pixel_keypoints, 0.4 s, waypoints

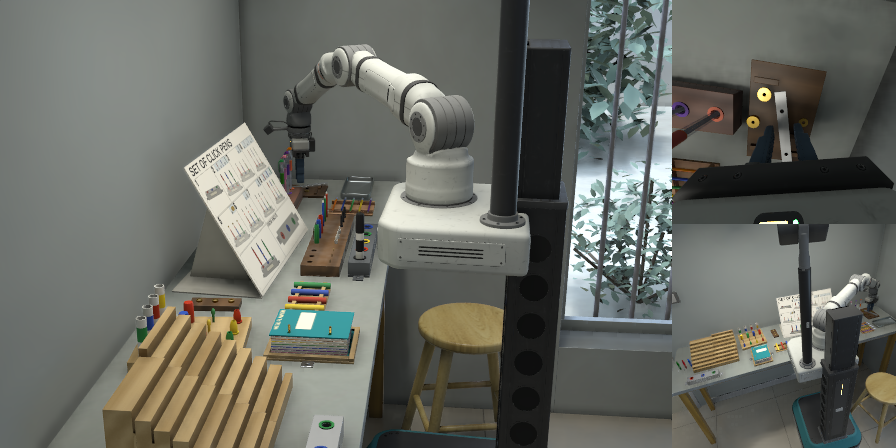R -105 -137 2619, 1 95 32, -13 -32 94, 28. Base. Camera 1531, 0 -95 -32

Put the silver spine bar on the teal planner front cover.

R462377502 B500500500
